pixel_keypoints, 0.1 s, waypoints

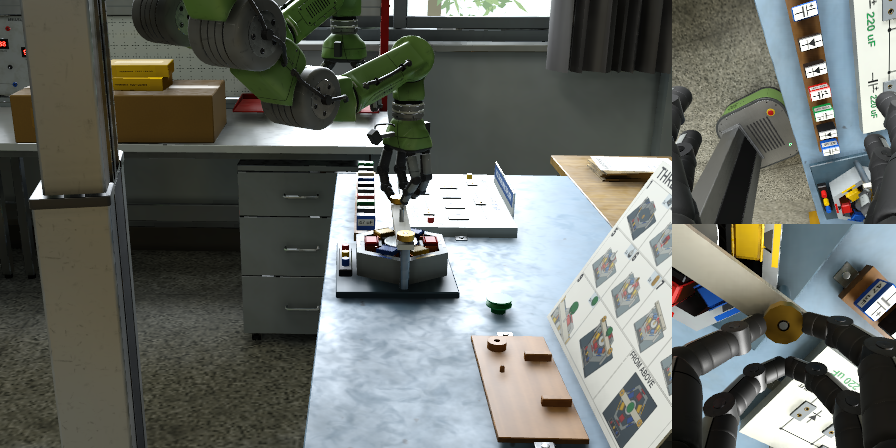R 133 -58 1558, 0 94 33, -61 -26 75, 20, tips 19 -18 146, 18 18 146, -18 5 145, -18 -4 145. L 17 -268 1785, 0 94 33, 95 11 -30, 126, tips 18 74 147, 18 -74 147, -18 -74 147, -18 74 147. Base. Camera 574, 0 -94 -33

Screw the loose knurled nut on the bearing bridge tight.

R572364495572458497569452493t500535479i500451465m500457462r500543461 L507234499538320499476314499 B500499500
